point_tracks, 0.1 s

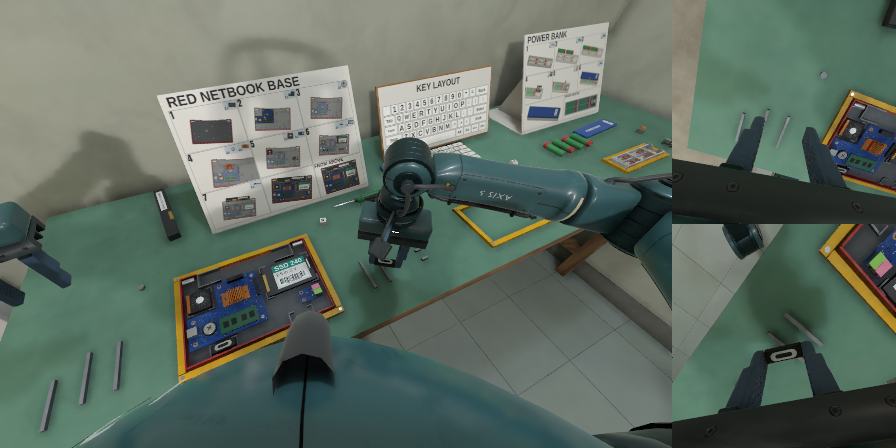R 95 65 503, 0 67 74, -98 -15 14, 39. L -413 87 366, 0 67 74, 85 -38 35, 43. Base. Head -5 48. Camera 1302, 0 -67 -74
0: (395.3, 213.5, 0.413)
1: (400.5, 259.9, 0.499)
2: (369.3, 254.8, 0.507)
10: (-58.9, 229.1, 0.277)
11: (64.2, 275.5, 0.377)
12: (7.1, 296.8, 0.355)
base: (0.000, 0.000, 0.000)
head: (-0.085, 0.837)

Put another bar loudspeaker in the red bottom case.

0: (360.5, 227.5, 0.394)
1: (370.2, 270.6, 0.483)
2: (341.1, 271.1, 0.482)
10: (-59.0, 229.3, 0.277)
11: (64.1, 275.6, 0.377)
12: (7.1, 296.9, 0.355)
